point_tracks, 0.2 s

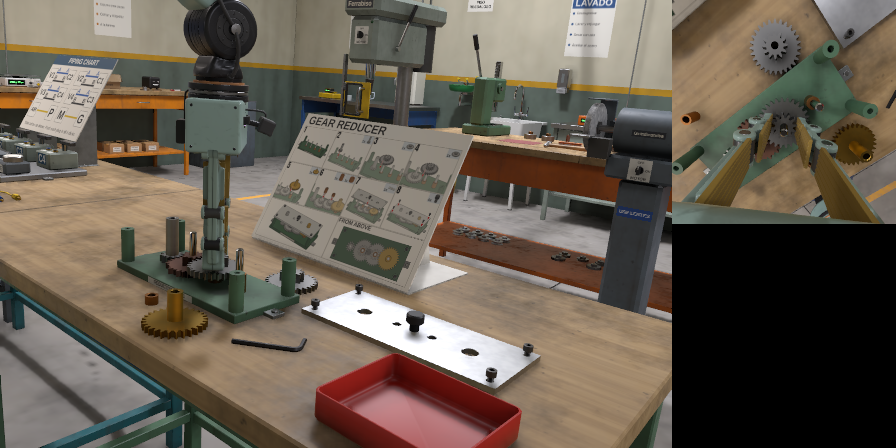R -193 42 973, -7 97 25, 6 25 -97, 40. Base. Camera 356, 7 -97 -24
0: (216.1, 175.2, 0.944)
1: (216.9, 243.6, 1.002)
2: (212.0, 254.5, 0.944)
base: (0.000, 0.000, 0.000)

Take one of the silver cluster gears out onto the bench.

0: (216.3, 166.9, 0.941)
1: (216.7, 236.9, 0.994)
2: (212.6, 245.6, 0.945)
